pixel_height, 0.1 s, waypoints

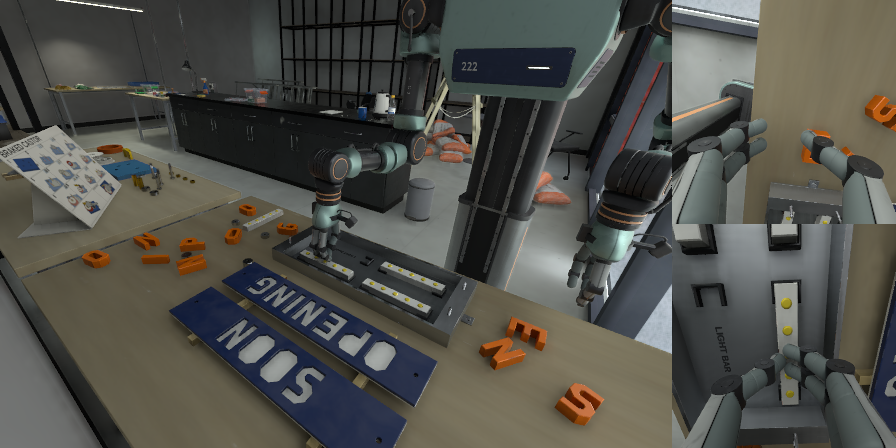R -12 432 660, -1 100 0, -59 0 -81, 0, tips 0 -6 145, 12 7 147, -12 8 147. L 486 374 460, 0 100 0, -51 0 -86, 36, tips 0 27 145, 12 -26 147, -12 -26 147. Base. Camera 479, 1 46 89, 100 -3 0

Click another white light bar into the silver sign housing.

R326254041500500499500t500528482i500477488m500478488 L581289105500500500499t500500500i500500500m500500500 B500500500
